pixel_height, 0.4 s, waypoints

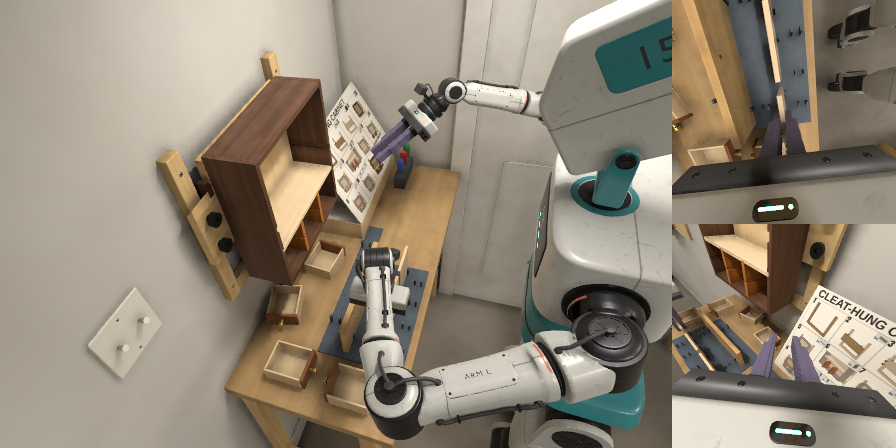R 39 732 1001, -81 53 -26, -31 0 95, 28. L 7 945 567, 0 100 0, 94 0 -34, 7. Base. Camera 1040, -8 70 71, 99 11 0

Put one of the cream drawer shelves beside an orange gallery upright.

R377153308 L359317189517500546493 B500500500
